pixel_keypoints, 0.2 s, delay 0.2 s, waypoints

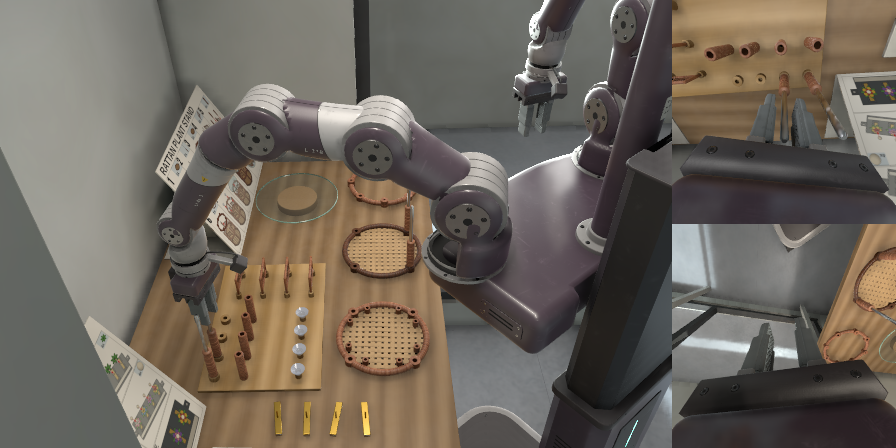R 429 -211 1327, 5 77 64, -95 23 -20, 30. L -251 170 1173, 6 77 63, -27 62 -73, 24. Base. Camera 1010, -5 -77 -63

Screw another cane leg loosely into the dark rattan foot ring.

R703279500 L357563500368636507372625492 B500500500
